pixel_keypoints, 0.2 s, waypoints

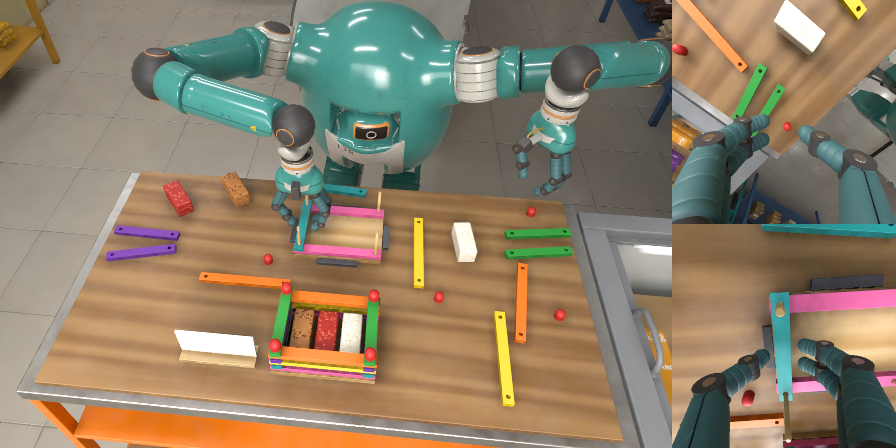R -66 -9 1068, 2 67 74, 99 6 -9, 30, tips 0 -24 146, 12 23 147, -12 23 147. L 376 -86 1006, 0 68 74, -54 -62 57, 31, tips 0 25 146, 12 -24 147, -12 -24 147. Base. Camera 839, 0 -67 -74

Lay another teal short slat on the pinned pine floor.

R453415491446481492473483491t500501500i500501500m500500500 L700351504672415505693440502t500500500i500500500m500500500 B500500500
